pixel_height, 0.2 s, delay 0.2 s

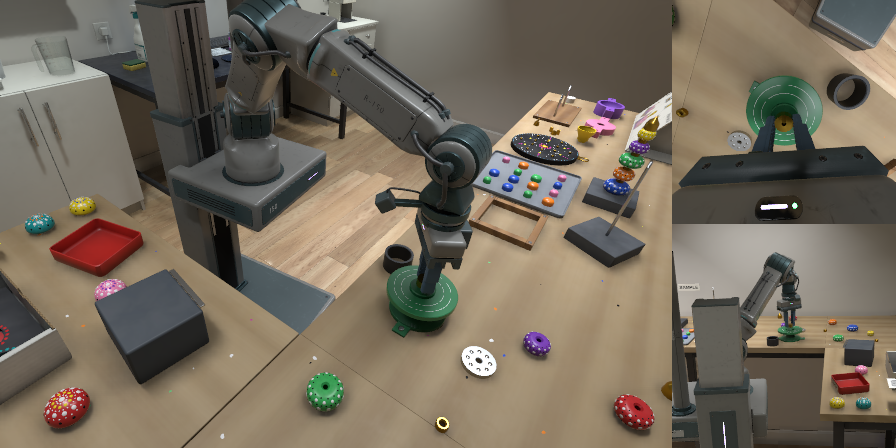R 175 449 458, 1 100 -1, -1 1 100, 25. Camera 525, 3 60 80, 100 -6 0

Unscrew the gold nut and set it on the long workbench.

R424276079500396502475
